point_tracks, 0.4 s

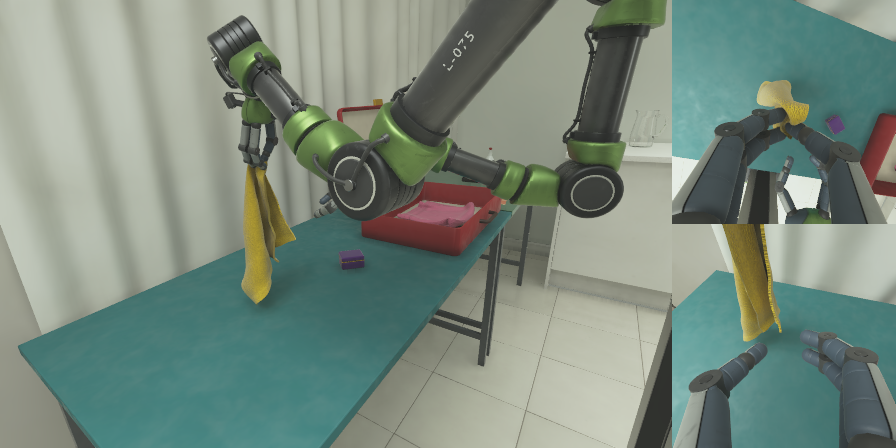R -26 -37 804, -73 47 50, 31 -42 85, 37, tips 0 -27 146, 12 26 147, -12 27 147. L -165 -134 763, -13 86 50, 44 -40 81, 0, tips 0 10 144, 12 -6 146, -12 -4 145. Base. Camera 473, -4 -94 -33
0: (364.4, 178.9, 0.744)
1: (319.4, 211.8, 0.779)
2: (327.7, 202.1, 0.828)
3: (0.000, -0.027, 0.146)
4: (0.012, 0.026, 0.147)
5: (-0.012, 0.027, 0.147)
10: (260.3, 103.9, 0.704)
11: (261.6, 159.6, 0.771)
12: (256.0, 162.0, 0.755)
13: (0.000, 0.010, 0.144)
14: (0.012, -0.006, 0.146)
15: (-0.012, -0.004, 0.145)
base: (0.000, 0.000, 0.000)

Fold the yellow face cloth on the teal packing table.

0: (344.1, 194.0, 0.727)
1: (302.5, 224.9, 0.780)
2: (312.1, 211.8, 0.821)
3: (0.000, -0.026, 0.146)
4: (0.012, 0.025, 0.147)
5: (-0.012, 0.025, 0.147)
10: (260.3, 103.8, 0.703)
11: (261.7, 159.6, 0.771)
12: (256.0, 161.9, 0.755)
13: (0.000, -0.021, 0.125)
14: (0.012, 0.019, 0.131)
15: (-0.012, 0.019, 0.132)
